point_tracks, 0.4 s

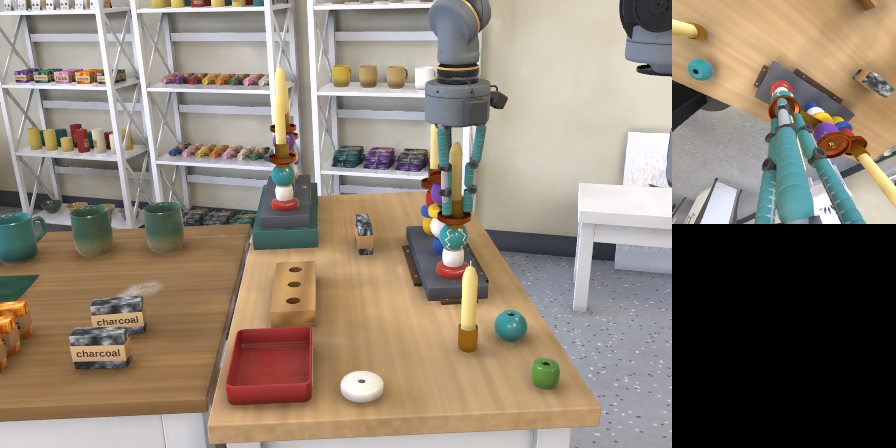R 195 -34 1127, 4 94 35, -97 -5 24, 27. Base. Camera 519, -3 -94 -35
0: (455.4, 130.5, 1.086)
1: (468.0, 202.8, 1.122)
2: (439.4, 201.6, 1.133)
base: (0.000, 0.000, 0.000)

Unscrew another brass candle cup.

0: (455.5, 129.2, 1.085)
1: (464.6, 200.1, 1.129)
2: (442.7, 201.9, 1.124)
